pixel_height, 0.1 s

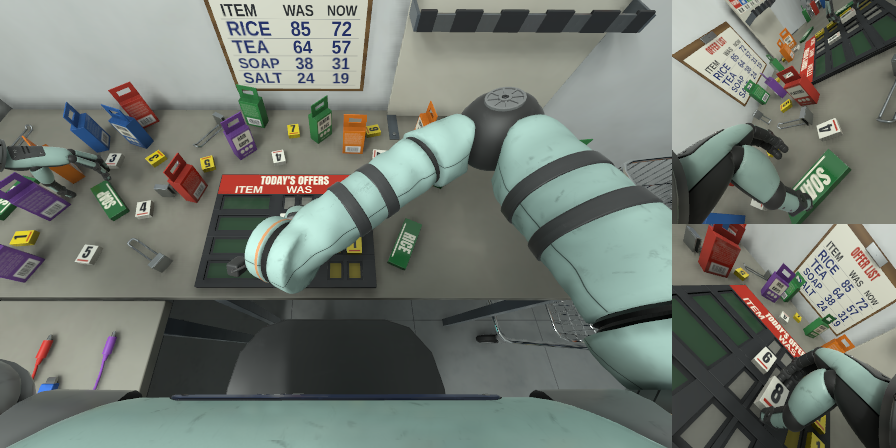R -67 454 199, 1 100 0, -1 0 100, 32, tips 14 14 105, 18 59 105, 4 60 105. L -510 432 309, 1 100 -1, -75 0 -67, 56, tips 12 -5 105, 18 -73 105, 4 -74 105. Base. Head 0 54. Camera 503, 0 89 45, 100 0 0

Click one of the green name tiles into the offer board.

R300238041500501501485t502523495i499485496m500492498 L087184064500496501501t500501500i500500500m500500500 B500500500
